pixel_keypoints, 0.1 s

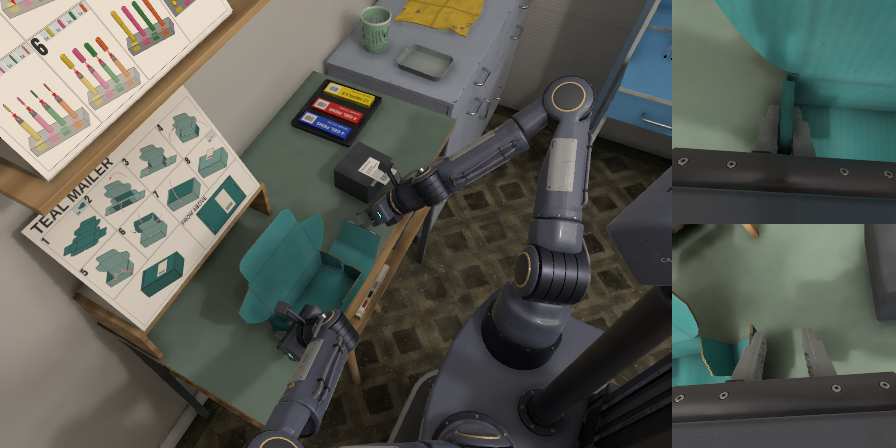R 52 -13 1234, -70 31 65, 51 -43 75, 37. L -118 239 1116, -53 16 83, 52 -72 46, 9. Base. Camera 1928, -4 -56 -83

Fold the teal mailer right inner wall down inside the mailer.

R551469468505505461520485476 L473662506450653504444665507
